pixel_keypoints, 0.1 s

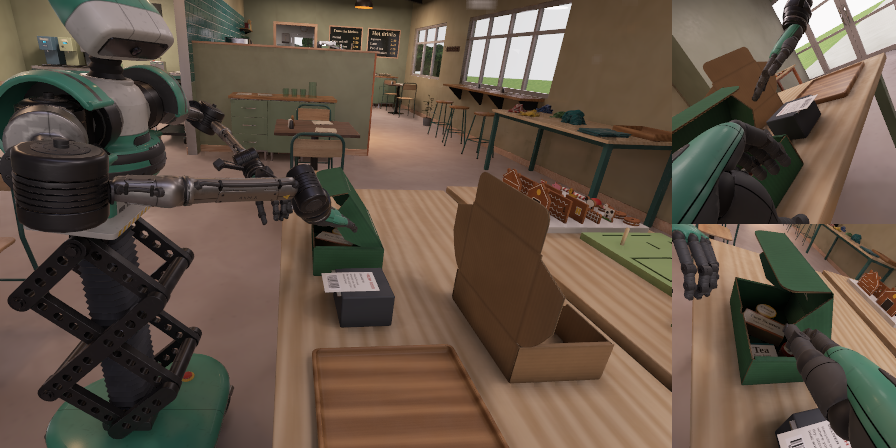R -49 47 842, -20 80 57, 50 -41 76, 29, tips 55 104 74, 27 143 97, 4 153 102, -17 145 98, -40 122 85. L -178 -17 1067, 15 99 -7, -67 15 72, 50, tips 15 -15 124, 21 -79 125, 4 -79 125, -12 -80 122, -28 -82 109. Base. Camera 1315, 5 -92 -39

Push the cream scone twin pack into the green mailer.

R486462500469540497483523503t500500500i500500500m500500500l500500500 L436426520436491532454485535t500500500i500499500m500500500r500500500l500500500
